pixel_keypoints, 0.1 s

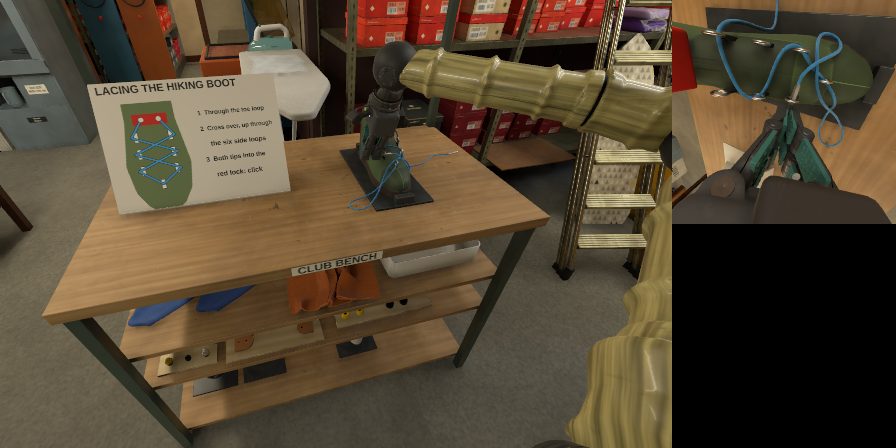R 89 -182 796, -11 52 85, 11 85 -51, 2. Camera 471, 0 -77 -63

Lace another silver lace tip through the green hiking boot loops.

R547332495530387491530393496
